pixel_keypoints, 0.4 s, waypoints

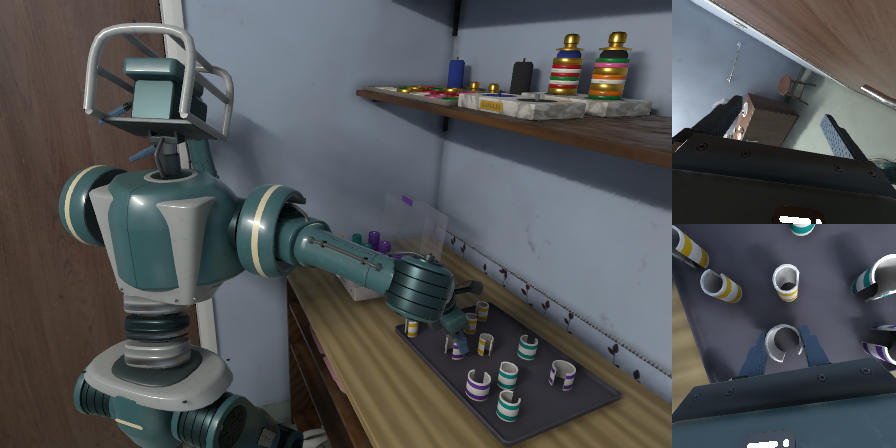R 286 279 1031, 39 80 46, 31 35 -88, 44. L -567 -220 1142, -88 48 -5, 34 68 65, 110. Base. Camera 667, 1 -93 -36

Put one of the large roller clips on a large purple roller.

R606580483614627481628647487 L325341500
